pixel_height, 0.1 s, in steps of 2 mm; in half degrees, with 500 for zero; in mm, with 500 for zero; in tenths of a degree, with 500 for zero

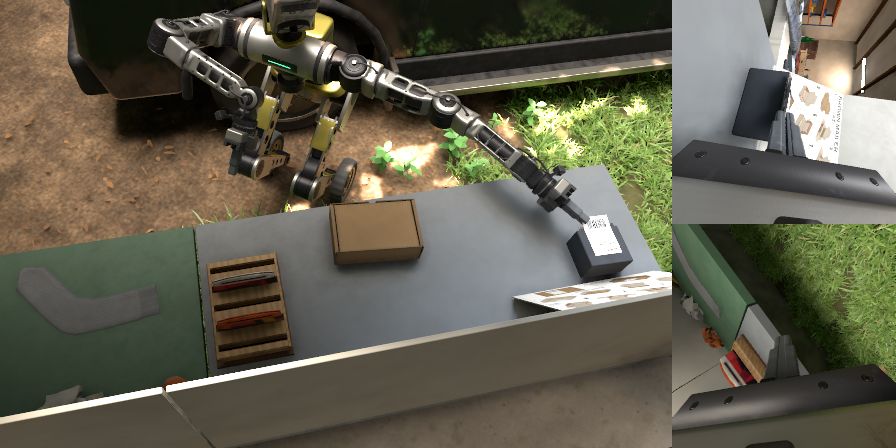R -224 1301 917, -25 74 -62, 28 67 69, 0. L 741 1284 776, 74 18 -65, 4 -97 -22, 1. Base. Camera 2146, 4 87 50, 100 -5 0

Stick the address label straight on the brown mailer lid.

R232169422500500500501 L582219429501500500499 B500500500
